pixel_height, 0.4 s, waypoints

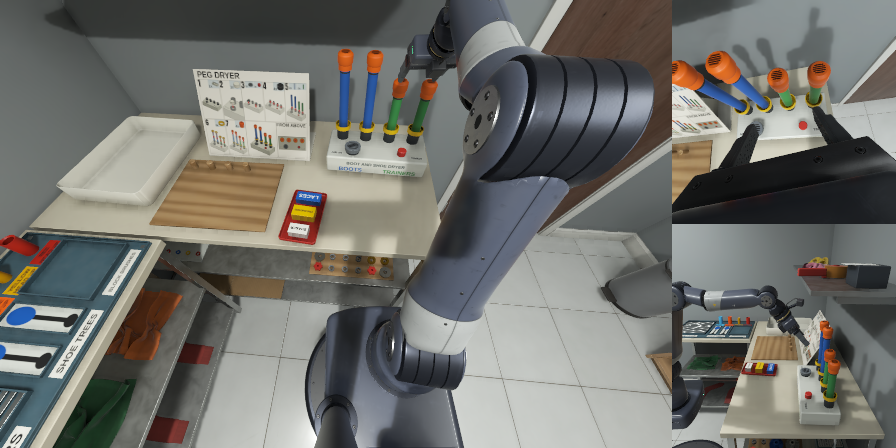R 215 285 657, -4 77 64, 100 0 6, 80. Base. Head 0 56. Camera 643, 0 83 56, 100 0 0

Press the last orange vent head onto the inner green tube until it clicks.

R419075361499500500500 B500500500
